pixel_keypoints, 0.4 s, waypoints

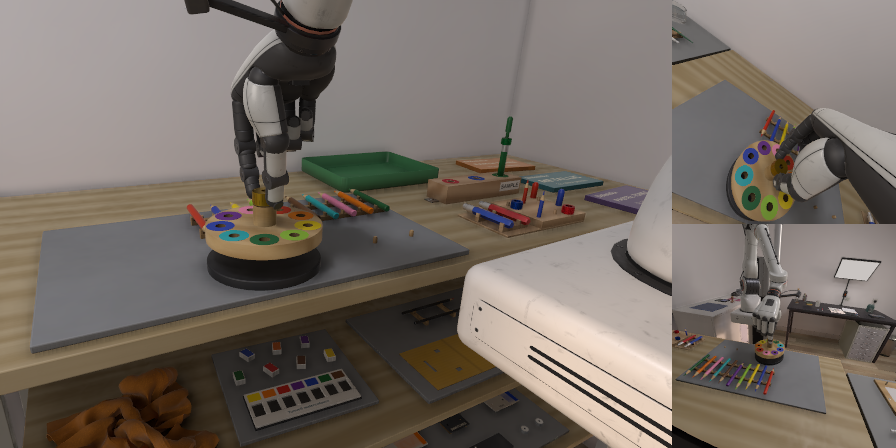R -91 -47 567, -5 93 37, -43 -35 83, 10, tips 15 44 177, 29 87 180, 9 63 99, -14 59 89, -30 58 80. Base. Camera 273, 4 -94 -35

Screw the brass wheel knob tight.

R426296500430447507425440492t510499499i492502499m500500500r500500499l500500500 B500500500
